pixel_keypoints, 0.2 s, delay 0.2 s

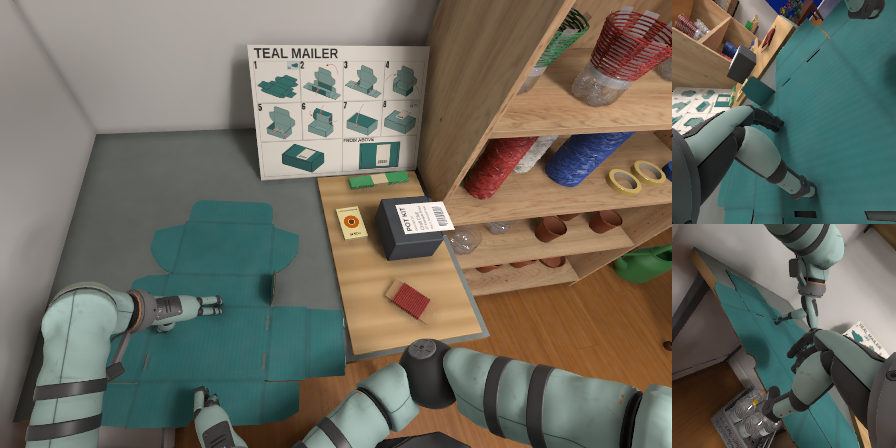R -193 307 530, -26 30 92, -43 -89 16, 31, tips 13 10 91, 13 69 91, 5 37 62. L -270 178 623, -15 43 89, -90 31 -30, 81, tips 13 10 102, 18 -89 104, 4 -90 106. Base. Camera 654, 11 -56 -82

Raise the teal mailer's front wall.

R375822535388809530375760528t500499500i499500500m500500500 L340621514332656512382628508t501495501i500500500m500502501 B500500500
